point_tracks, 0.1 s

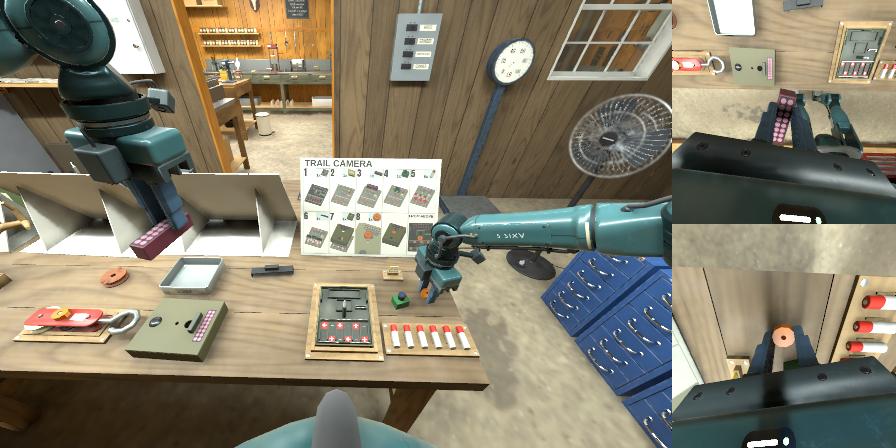R 237 179 618, 0 80 61, 24 59 -77, 27. L -237 -9 335, -2 78 62, 97 16 -18, 21. Base. Head 0 37. Camera 1398, 0 -80 -61
0: (438.3, 259.5, 0.545)
1: (421.3, 284.7, 0.636)
2: (431.1, 299.6, 0.599)
10: (121.1, 128.8, 0.261)
11: (179.4, 218.8, 0.332)
12: (154.8, 214.1, 0.339)
base: (0.000, 0.000, 0.000)
head: (0.001, 0.650)

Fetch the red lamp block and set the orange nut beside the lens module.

0: (437.4, 261.9, 0.550)
1: (421.6, 288.1, 0.637)
2: (429.3, 299.8, 0.608)
10: (121.3, 128.8, 0.261)
11: (176.2, 218.1, 0.333)
12: (158.3, 214.7, 0.338)
head: (0.004, 0.649)
